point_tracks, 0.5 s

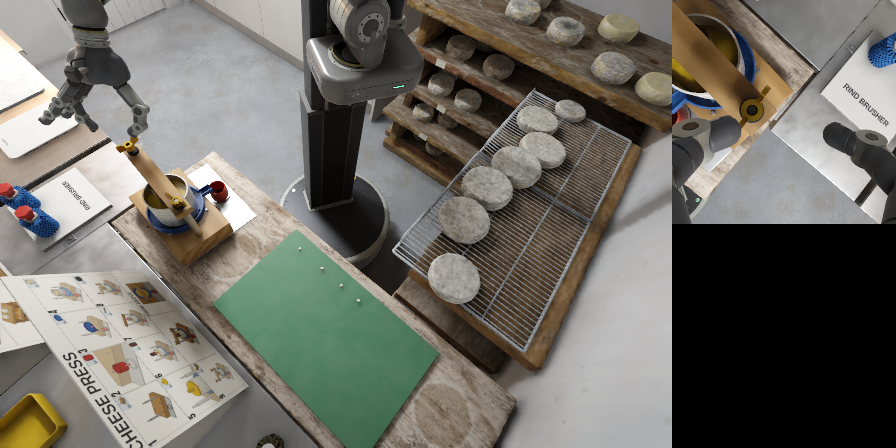R -524 -226 771, -17 80 57, -99 -13 -12, 66, tips 0 -47 169, 30 121 160, 0 42 171, -30 116 164. Base. Camera 856, 5 -48 -88
0: (98.8, 72.0, 0.703)
1: (130.4, 129.5, 0.776)
2: (91.4, 123.7, 0.766)
3: (0.000, -0.047, 0.169)
4: (0.030, 0.121, 0.160)
5: (0.000, 0.042, 0.171)
6: (-0.030, 0.116, 0.164)
base: (0.000, 0.000, 0.000)

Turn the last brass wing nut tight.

0: (90.3, 81.3, 0.717)
1: (129.9, 133.1, 0.797)
2: (92.4, 136.5, 0.776)
3: (0.000, -0.039, 0.166)
4: (0.030, 0.122, 0.159)
5: (0.000, 0.042, 0.172)
6: (-0.030, 0.125, 0.157)
base: (0.000, 0.000, 0.002)
